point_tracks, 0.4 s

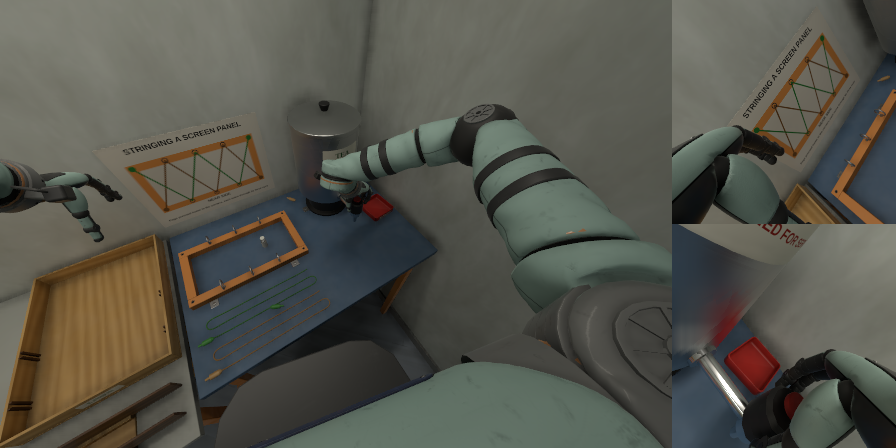R 67 -62 710, -2 62 79, 77 -49 41, 49, tips 13 9 104, 20 70 105, 5 70 105. L -417 -17 406, -1 62 79, 30 75 -59, 81, tips 13 10 103, 18 -89 104, 3 -90 105. Head -17 49. Camera 671, 2 -62 -78
0: (360.0, 173.5, 0.616)
1: (347.9, 208.5, 0.696)
2: (363.8, 198.6, 0.724)
3: (0.013, 0.009, 0.104)
4: (0.020, 0.070, 0.105)
5: (0.005, 0.070, 0.105)
10: (36.7, 157.6, 0.312)
11: (95.9, 235.5, 0.377)
12: (112.8, 195.0, 0.436)
13: (0.013, 0.010, 0.103)
14: (0.018, -0.089, 0.104)
15: (0.003, -0.090, 0.105)
head: (-0.304, 0.854)

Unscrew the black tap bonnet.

0: (359.1, 173.9, 0.615)
1: (345.7, 206.9, 0.701)
2: (365.3, 200.9, 0.718)
3: (0.013, 0.008, 0.104)
5: (0.006, 0.071, 0.105)
10: (36.5, 157.7, 0.312)
11: (95.8, 235.6, 0.376)
12: (112.8, 195.0, 0.436)
